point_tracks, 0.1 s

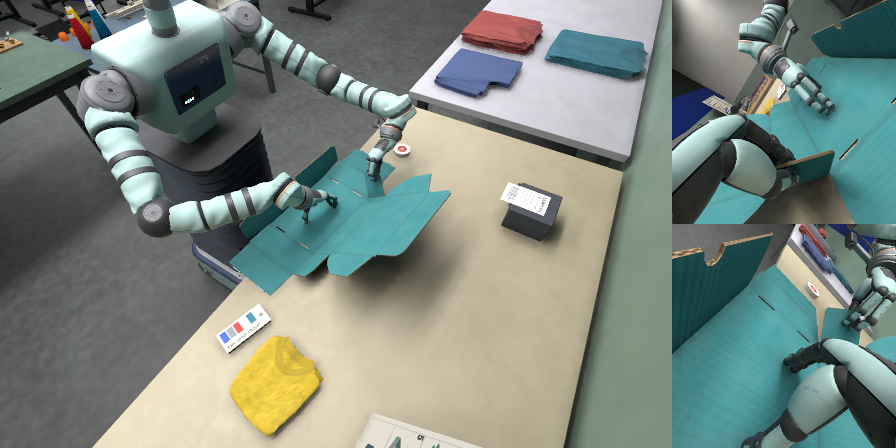R -49 -34 1023, 7 60 80, 78 -53 33, 81, tips 13 -9 102, 18 88 105, 4 89 105. L 114 -140 1020, -1 83 56, 60 -45 66, 0, tips 12 -33 103, 18 -42 105, 4 -47 105. Base. Camera 1579, -4 -61 -79
0: (313.8, 183.7, 0.928)
1: (304.9, 220.5, 1.007)
2: (331.9, 203.0, 1.040)
3: (0.013, -0.009, 0.102)
4: (0.018, 0.088, 0.105)
5: (0.004, 0.089, 0.105)
10: (376.4, 137.0, 0.952)
11: (375.1, 174.9, 1.027)
12: (371.6, 177.2, 1.013)
13: (0.012, -0.033, 0.103)
14: (0.018, -0.042, 0.105)
15: (0.004, -0.047, 0.105)
base: (0.000, 0.000, 0.000)

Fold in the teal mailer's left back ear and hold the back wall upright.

0: (314.4, 186.6, 0.936)
1: (305.3, 222.8, 1.015)
2: (331.8, 205.4, 1.049)
3: (0.009, -0.006, 0.102)
4: (0.018, 0.089, 0.105)
5: (0.004, 0.091, 0.105)
10: (365.1, 138.4, 0.948)
11: (367.9, 174.4, 1.029)
12: (364.4, 177.5, 1.017)
13: (0.017, -0.062, 0.087)
14: (0.016, -0.023, 0.094)
15: (0.004, -0.036, 0.099)
